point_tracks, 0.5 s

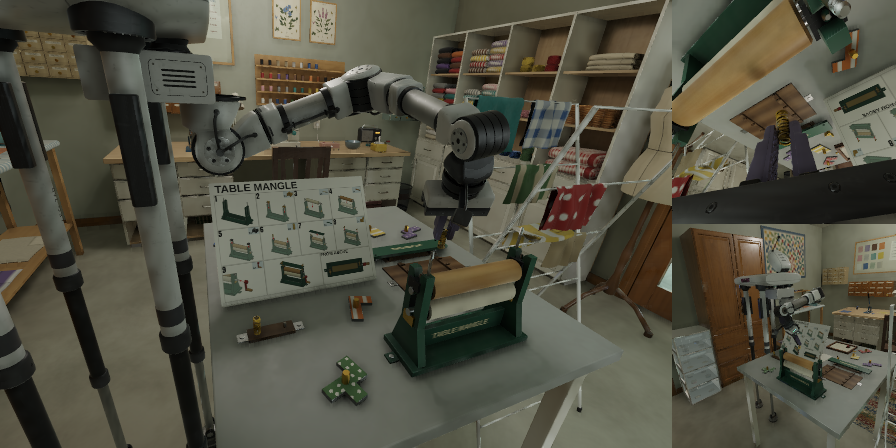R 216 18 642, 2 66 75, -100 -1 3, 14. Base. Camera 500, 6 -92 -39
0: (458.9, 187.1, 0.552)
1: (451.2, 231.8, 0.642)
2: (434.1, 231.6, 0.643)
base: (0.000, 0.000, 0.000)

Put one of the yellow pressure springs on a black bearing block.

0: (531.8, 167.5, 0.548)
1: (508.4, 215.8, 0.637)
2: (498.3, 215.4, 0.637)
